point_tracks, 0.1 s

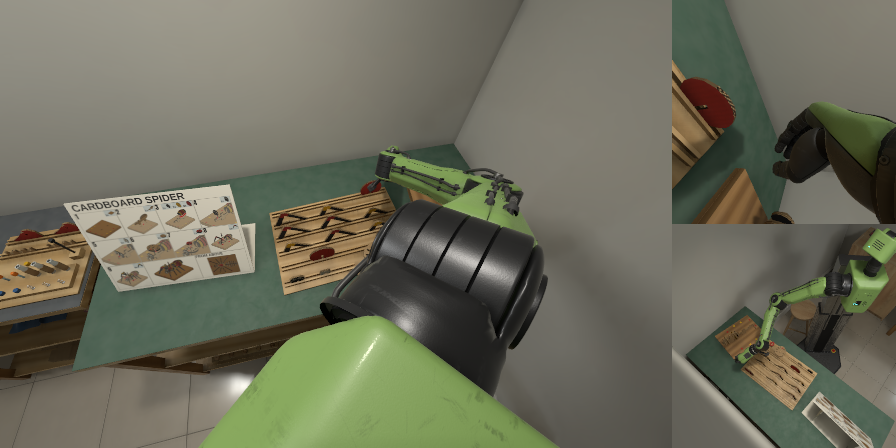R 221 -191 906, 61 23 76, -29 -83 48, 12, tips 15 33 124, 23 60 125, 6 60 125, -10 40 65. Base. Head -52 58. Camera 806, 0 -53 -85
0: (382.1, 153.6, 0.815)
1: (400.4, 171.7, 0.898)
2: (396.6, 165.1, 0.913)
3: (0.015, 0.033, 0.124)
4: (0.023, 0.060, 0.125)
5: (0.006, 0.060, 0.125)
6: (-0.010, 0.040, 0.065)
base: (0.000, 0.000, 0.000)
head: (-0.907, 1.011)

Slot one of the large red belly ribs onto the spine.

0: (382.1, 153.7, 0.815)
1: (400.4, 171.7, 0.898)
2: (396.7, 165.1, 0.913)
3: (0.015, 0.034, 0.124)
6: (-0.010, 0.040, 0.066)
base: (0.000, 0.000, 0.098)
head: (-0.906, 1.012)
